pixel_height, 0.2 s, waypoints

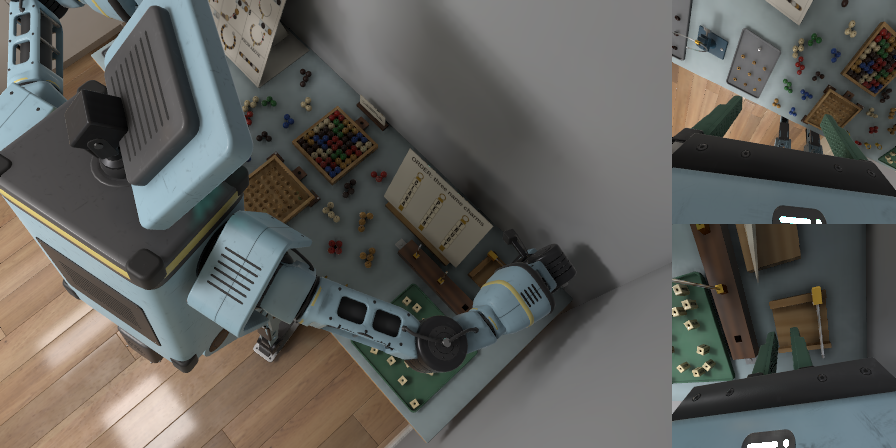R 342 1245 294, -26 96 11, 72 12 68, 19. L -348 1017 755, 0 100 0, 85 0 -53, 110. Base. Camera 1310, -3 94 33, 100 3 0

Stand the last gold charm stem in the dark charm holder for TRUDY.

R498259060523506507500 L196059292500500500500 B500500500
